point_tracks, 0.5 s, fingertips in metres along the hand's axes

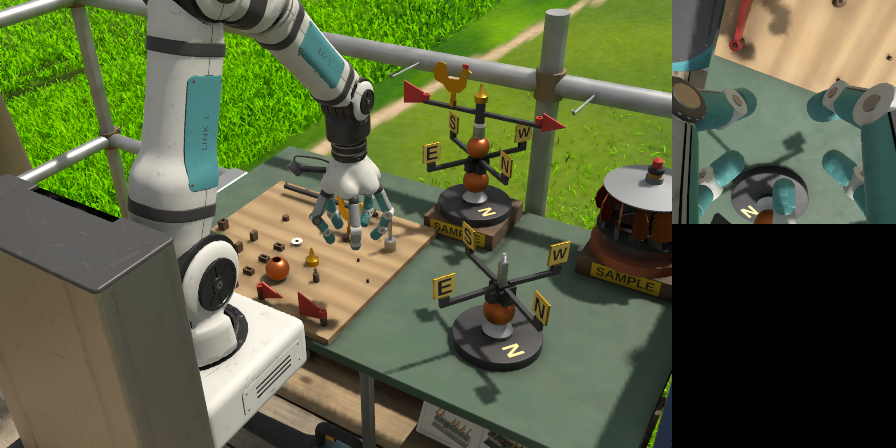R 30 11 1291, 5 84 54, 92 -25 30, 63, tips 0 -43 147, 37 -12 146, 22 30 147, -22 31 147, -37 -12 147. Base. Camera 901, -5 -84 -54
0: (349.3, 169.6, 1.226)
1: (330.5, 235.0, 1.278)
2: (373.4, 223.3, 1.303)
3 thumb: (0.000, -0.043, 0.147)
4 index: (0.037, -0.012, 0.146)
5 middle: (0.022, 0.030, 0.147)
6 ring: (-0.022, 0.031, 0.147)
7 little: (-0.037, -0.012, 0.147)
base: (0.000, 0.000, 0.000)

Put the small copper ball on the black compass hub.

0: (298.0, 174.6, 1.301)
1: (283.1, 236.0, 1.355)
2: (323.0, 224.9, 1.379)
3 thumb: (0.000, -0.038, 0.146)
4 index: (0.036, -0.012, 0.146)
5 middle: (0.023, 0.030, 0.147)
6 ring: (-0.023, 0.031, 0.147)
7 little: (-0.036, -0.012, 0.147)
